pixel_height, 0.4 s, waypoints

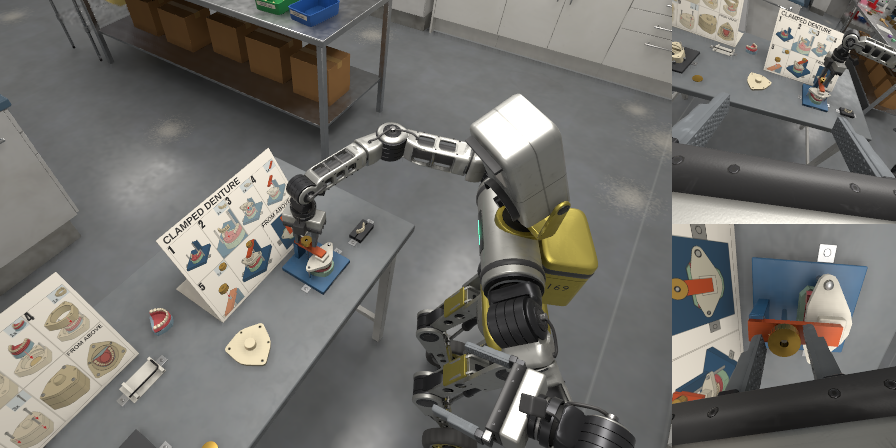R -94 977 756, -1 100 0, 95 1 -30, 41. L 192 699 252, -74 37 56, 57 -10 82, 110. Base. Camera 1087, -1 77 64, 100 1 0

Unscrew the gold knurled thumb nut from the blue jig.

R305239110500521500460 B500500500
